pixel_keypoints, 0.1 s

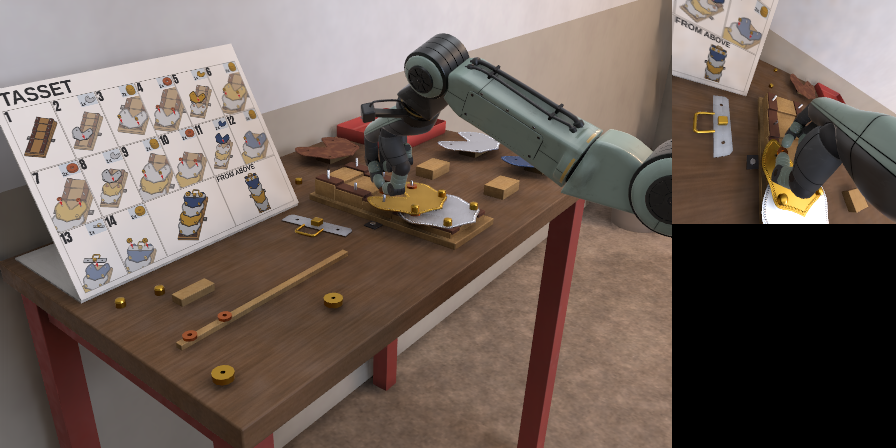R 82 -55 1095, 1 90 44, -33 -41 85, 3, tips 22 39 129, 25 69 131, 8 53 78, -13 51 69. Base. Camera 1277, -1 -90 -43

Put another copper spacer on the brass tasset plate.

R550349500550455502546450498t501504498i501497498m500499501r500500501
